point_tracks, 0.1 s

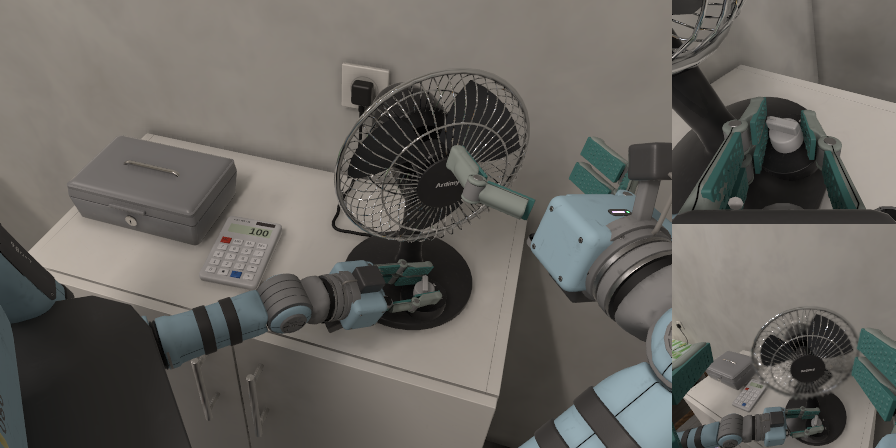R 161 -59 533, -27 -60 75, 94 -1 33, 120. L 129 92 912, 85 -5 53, 36 77 -52, 32. Camera 743, 1 -74 -68
0: (602.7, 240.7, 0.443)
1: (449.1, 153.7, 0.511)
2: (585.1, 157.1, 0.556)
10: (354.4, 293.4, 0.848)
11: (429.1, 299.4, 0.898)
12: (414.0, 270.7, 0.925)

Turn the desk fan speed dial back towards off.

0: (603.2, 241.1, 0.443)
1: (449.4, 153.9, 0.510)
2: (585.4, 157.3, 0.556)
10: (354.5, 293.9, 0.848)
11: (428.7, 299.0, 0.899)
12: (414.6, 272.1, 0.923)
